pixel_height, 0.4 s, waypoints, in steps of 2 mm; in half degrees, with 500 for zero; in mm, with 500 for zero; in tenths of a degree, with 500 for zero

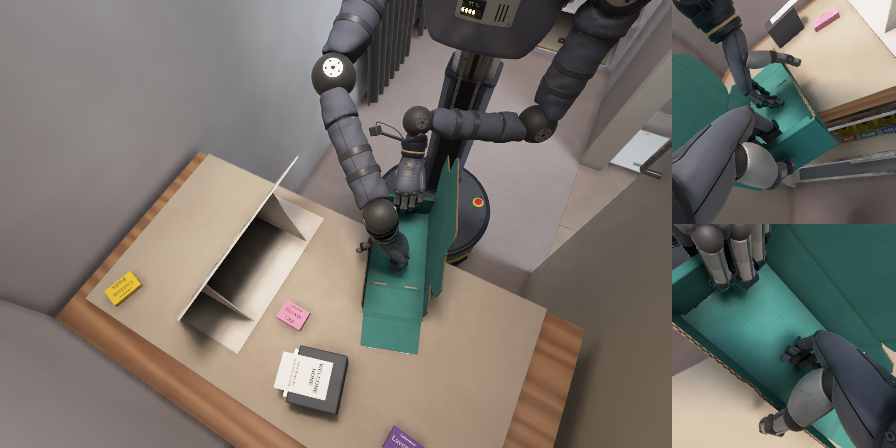R 51 915 390, -45 89 0, 89 45 -3, 78, tips 14 -5 124, 20 86 126, 4 91 124, -13 91 122, -28 93 108. L 116 906 535, -2 99 -11, 17 11 98, 5, tips 15 -39 123, 21 -59 124, 5 -61 124, -12 -60 121, -28 -61 109. Base. Camera 1782, -6 89 46, 100 7 0

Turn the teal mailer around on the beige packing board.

R375251434501500503506t501503501i501509500m500505501r500500500l500500501 L399202436501500500495t506466481i498520491m500508496r500505498l500503499
